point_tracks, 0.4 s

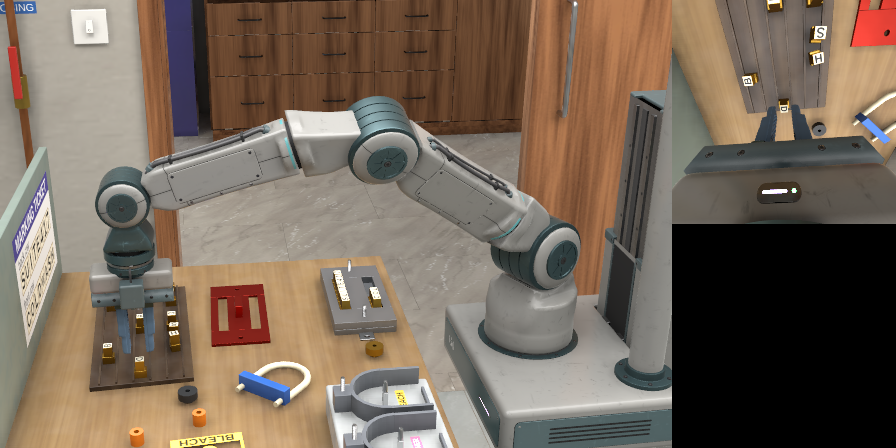R -284 170 1337, 0 92 40, 98 -7 17, 21. Base. Camera 737, 0 -92 -39
0: (129.9, 266.1, 1.290)
1: (122.5, 342.6, 1.334)
2: (151.6, 340.0, 1.341)
base: (0.000, 0.000, 0.000)

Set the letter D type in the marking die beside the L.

0: (131.5, 284.2, 1.293)
1: (124.0, 360.0, 1.337)
2: (153.1, 357.3, 1.343)
